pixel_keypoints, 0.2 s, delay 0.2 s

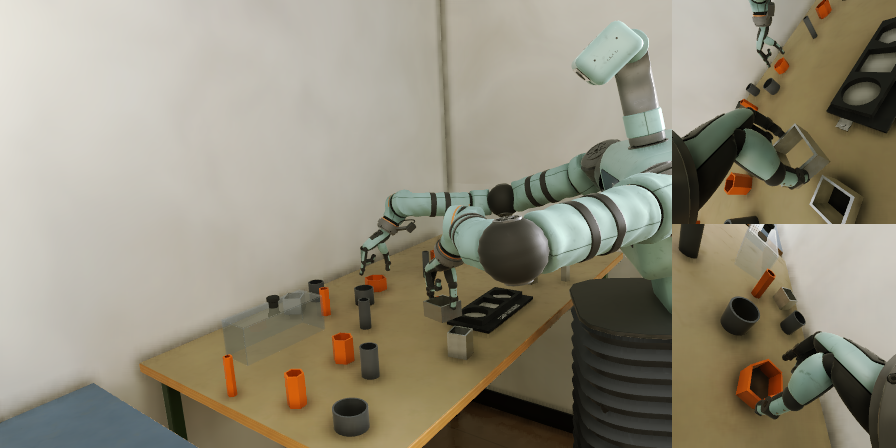R 110 131 1524, 8 98 20, -97 12 -19, 45, tips 13 -1 104, 13 78 107, 5 37 62. L 223 162 1121, 12 97 20, 52 11 -85, 34, tips 13 -7 104, 13 -70 106, 5 -37 54. Base. Camera 507, -8 -98 -20

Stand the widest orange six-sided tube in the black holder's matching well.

R534506500549564501525568500t500499500i500505498m500500500 L619515565632594572617589556t501486499i501513499m500500499 B500500500
